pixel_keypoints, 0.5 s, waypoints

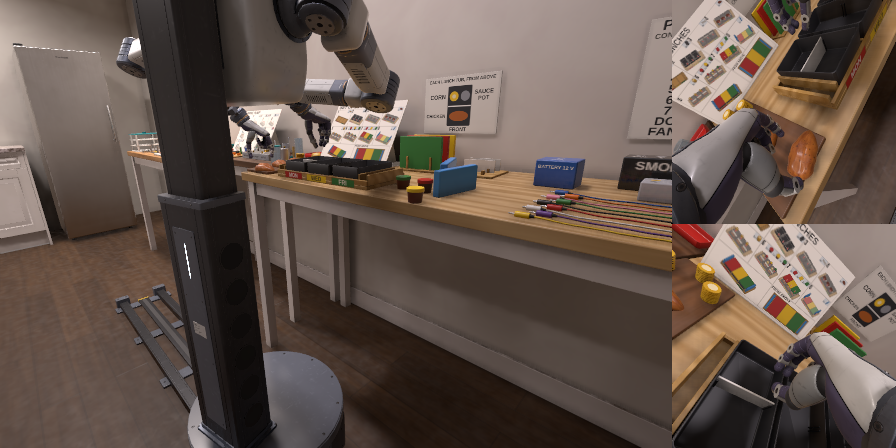R -63 -296 1261, 13 91 39, 72 -35 60, 15, tips 15 32 124, 24 62 125, 6 62 125, -10 40 66, -21 39 60. L -300 -278 1375, 3 95 30, -98 9 -18, 45, tips 15 -6 124, 15 -88 125, 6 -44 74, -10 -40 66, -21 -39 60. Base. Camera 1069, -4 -95 -30

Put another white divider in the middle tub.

R536312467534367461542364469t500499500i500500500m500501500r500500500l500500500 L422349500416396499435395501t500500500i500500500m500500500r500500500l500500500 B500500500
